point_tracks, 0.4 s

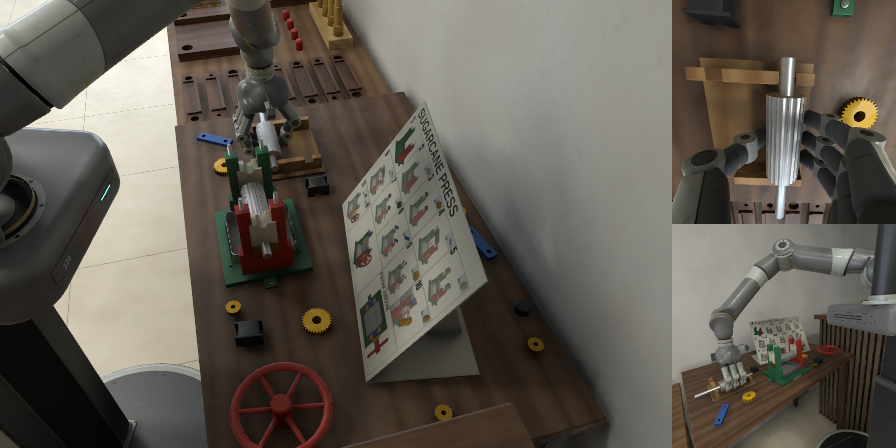R -159 -197 1285, 0 68 73, -97 17 -16, 43, tips 0 -35 176, 30 32 178, 0 31 179, -30 32 178. Base. Camera 845, 0 -69 -73
0: (262.3, 95.8, 1.197)
1: (280.5, 137.5, 1.290)
2: (254.0, 141.3, 1.280)
3: (0.000, -0.035, 0.176)
4: (0.030, 0.032, 0.178)
5: (0.000, 0.031, 0.179)
6: (-0.030, 0.032, 0.178)
base: (0.000, 0.000, 0.000)

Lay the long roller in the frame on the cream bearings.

0: (262.3, 94.8, 1.196)
1: (276.4, 137.2, 1.287)
2: (258.1, 139.8, 1.280)
3: (0.000, -0.005, 0.165)
4: (0.030, 0.014, 0.173)
5: (0.000, 0.013, 0.173)
6: (-0.030, 0.016, 0.173)
